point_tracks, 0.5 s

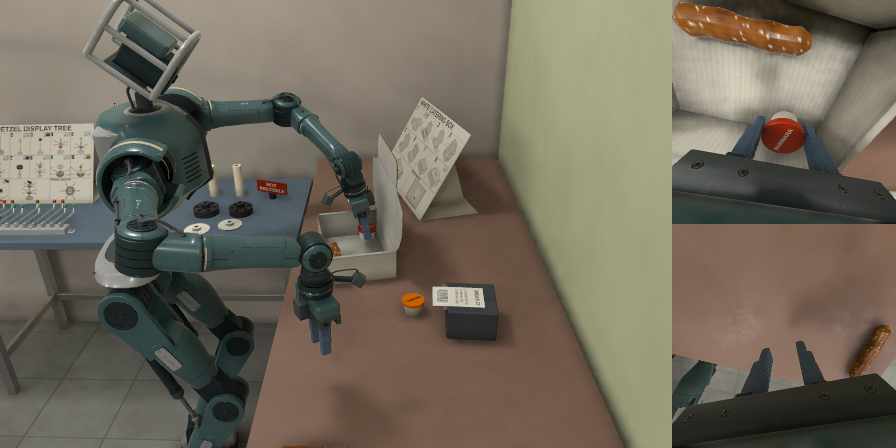R -30 236 1203, 6 89 46, 44 39 -81, 34. L 84 17 1721, 24 85 47, -14 -45 88, 52. Base. Camera 872, -4 -88 -47
0: (315.7, 291.0, 1.149)
1: (314.4, 334.1, 1.225)
2: (325.7, 348.9, 1.181)
10: (354.7, 192.3, 1.665)
11: (362.0, 223.4, 1.753)
12: (366.7, 234.9, 1.689)
base: (0.000, 0.000, 0.000)

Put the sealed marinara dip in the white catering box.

0: (309.3, 349.5, 1.020)
1: (313.7, 392.1, 1.099)
2: (314.6, 413.9, 1.051)
10: (354.7, 199.8, 1.678)
11: (362.3, 230.7, 1.763)
12: (366.5, 241.4, 1.705)
